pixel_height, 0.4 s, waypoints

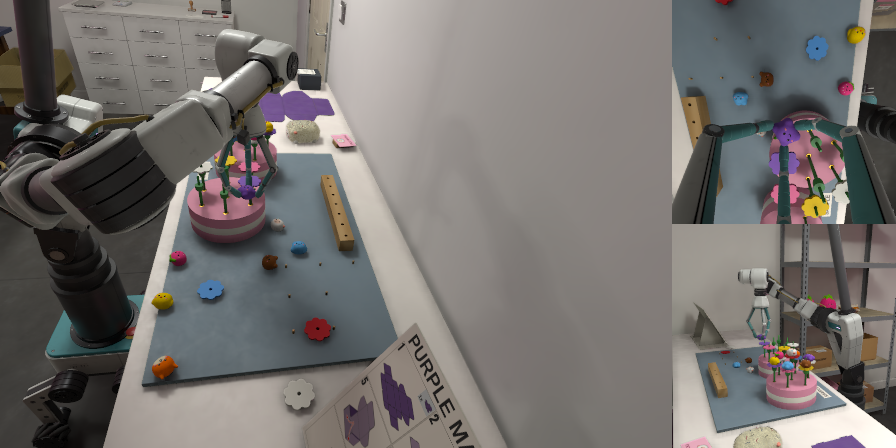R -150 480 706, 0 100 0, -93 0 36, 36, tips 0 -24 199, 20 12 199, -23 13 199. Base. Camera 652, 7 62 78, 99 -11 0

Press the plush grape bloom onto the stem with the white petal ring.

R204137247501549501485t500510497i487494496m514490495 B500500500
